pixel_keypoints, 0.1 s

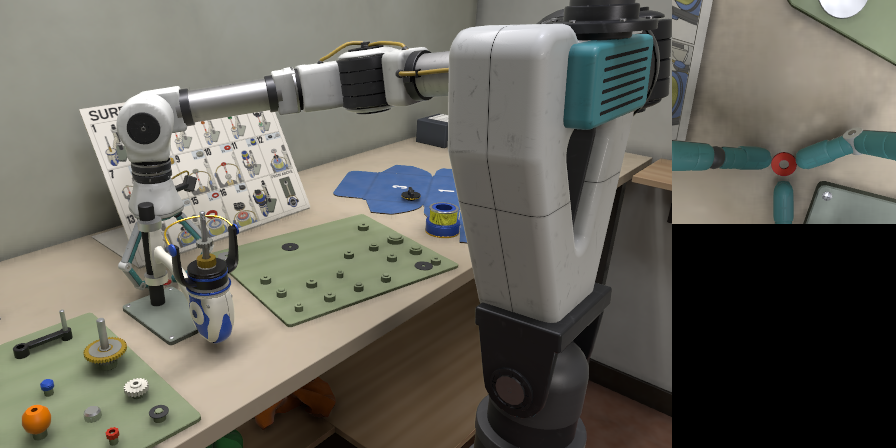R -287 115 1009, -1 92 39, 53 34 -78, 22, tips 0 -18 168, 15 9 168, -15 8 168. Camera 486, 1 -92 -39

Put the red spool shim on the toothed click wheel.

R323508502327596504336613500t500500500i500500500m500500500
